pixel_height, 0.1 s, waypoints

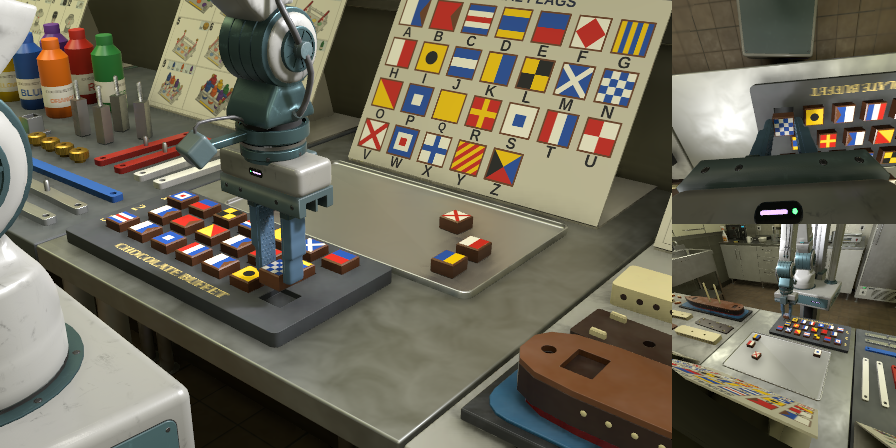R -64 367 726, 0 100 0, -74 0 67, 29. Camera 423, -1 41 91, 100 2 0

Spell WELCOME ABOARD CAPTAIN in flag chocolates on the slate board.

R279278041500500500471
